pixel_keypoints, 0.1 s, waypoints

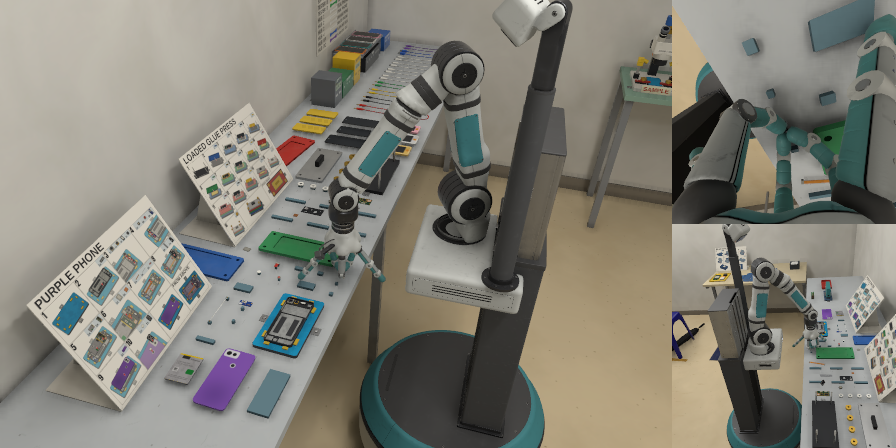R 16 133 1606, -1 82 57, 3 -57 82, 6, tips 0 -10 133, 110 -36 132, 7 9 133, -7 9 133, -109 -36 133. Base. Camera 1033, 1 -82 -57

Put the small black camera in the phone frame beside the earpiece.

R506514497505570499505564495t500502498i500500500m499499499r502498499l500500500 B500500500
